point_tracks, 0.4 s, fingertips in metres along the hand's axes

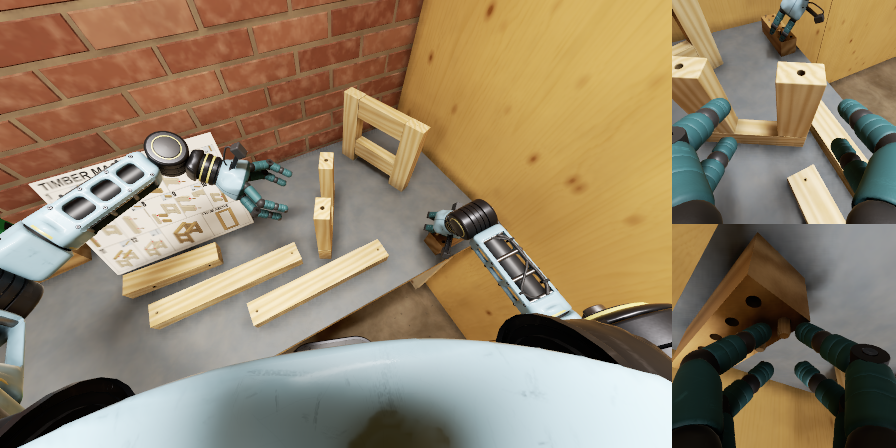R 314 6 702, 14 7 99, -95 -25 16, 17, tips 19 -17 131, 19 17 131, -19 17 131, -19 -17 131. L -126 -69 537, 85 27 46, 1 85 -52, 83, tips 19 50 131, 19 -50 131, -19 -49 132, -19 50 131. Base. Camera 1449, 0 -51 -86
0: (453.6, 222.1, 0.583)
1: (445.7, 226.7, 0.699)
2: (432.9, 223.5, 0.705)
3 thumb: (0.019, -0.017, 0.131)
4 index: (0.019, 0.017, 0.131)
5 middle: (-0.019, 0.017, 0.131)
6 ring: (-0.019, -0.017, 0.131)
10: (224.9, 173.9, 0.482)
11: (277.6, 211.5, 0.510)
12: (282.6, 176.2, 0.564)
13 thumb: (0.019, 0.050, 0.131)
14 index: (0.019, -0.050, 0.131)
15 middle: (-0.019, -0.049, 0.132)
16 ring: (-0.019, 0.050, 0.131)
base: (0.000, 0.000, 0.000)

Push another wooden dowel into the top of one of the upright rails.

0: (453.4, 222.5, 0.585)
1: (442.5, 226.4, 0.702)
2: (435.7, 224.7, 0.705)
3 thumb: (0.019, -0.008, 0.131)
4 index: (0.019, 0.009, 0.131)
5 middle: (-0.019, 0.008, 0.131)
6 ring: (-0.019, -0.008, 0.131)
10: (225.1, 173.8, 0.482)
11: (277.8, 211.5, 0.511)
12: (282.8, 176.1, 0.565)
15 middle: (-0.019, -0.050, 0.132)
